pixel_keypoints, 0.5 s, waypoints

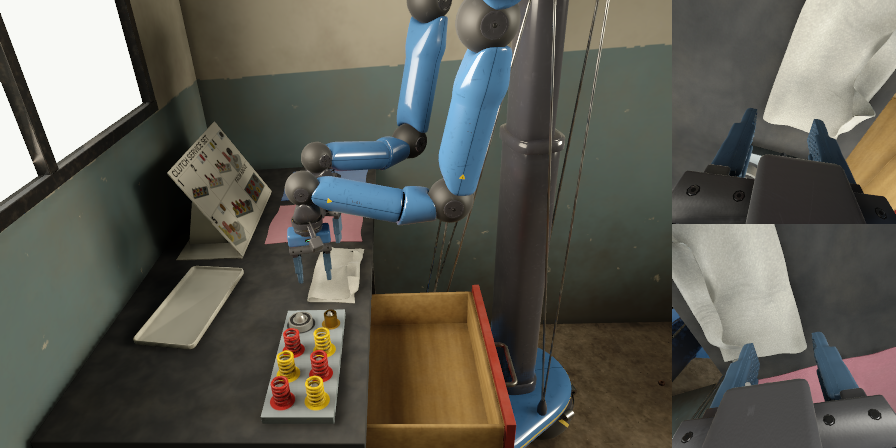R -27 33 1383, 9 87 48, -97 -3 25, 57. L -50 119 1231, 10 87 47, 99 -12 2, 55. Base. Camera 1545, -9 -87 -48

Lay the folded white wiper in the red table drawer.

R487474512506533515477534507 L475527514495590509465592518 B500500500
